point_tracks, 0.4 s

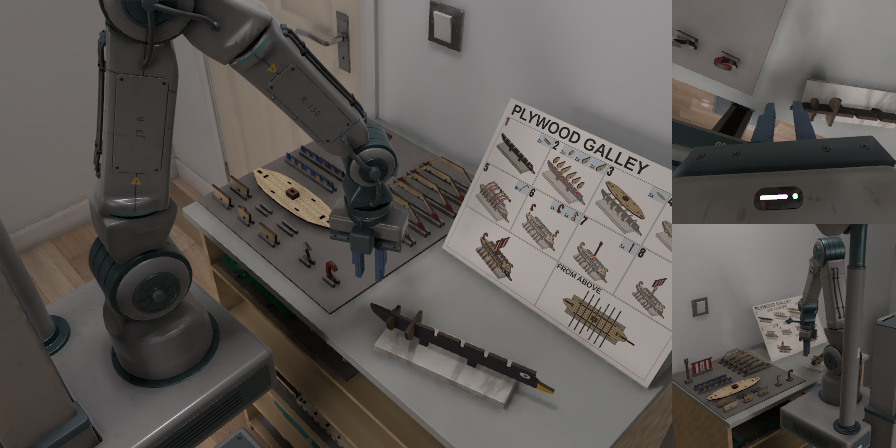R 54 74 1032, 5 76 65, 94 18 -28, 22. Base. Camera 840, -5 -76 -65
0: (367.6, 211.7, 0.954)
1: (356.2, 266.8, 1.038)
2: (381.5, 272.0, 1.026)
base: (0.000, 0.000, 0.000)

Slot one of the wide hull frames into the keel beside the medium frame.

0: (326.0, 182.2, 1.025)
1: (317.9, 238.3, 1.105)
2: (342.4, 238.5, 1.101)
base: (0.000, 0.000, -0.001)
